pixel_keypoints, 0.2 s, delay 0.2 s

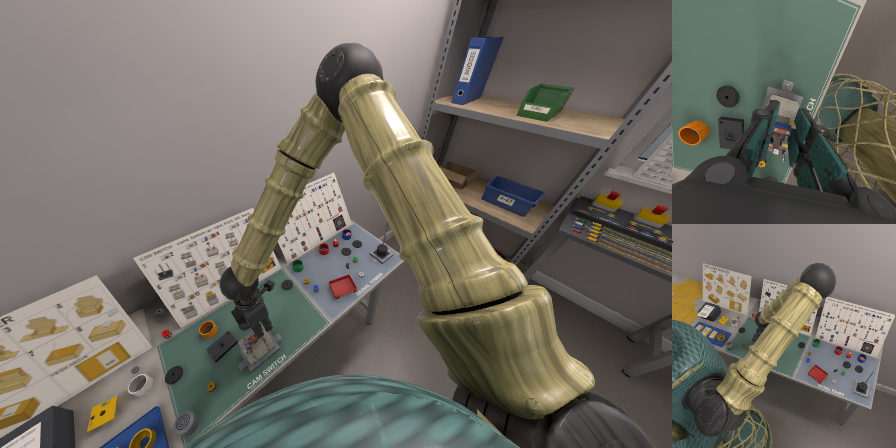R -232 314 692, 0 75 66, 67 49 -56, 23. Base. Camera 838, 0 -75 -66

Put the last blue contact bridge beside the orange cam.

R417624517423647511428659519 B500500500
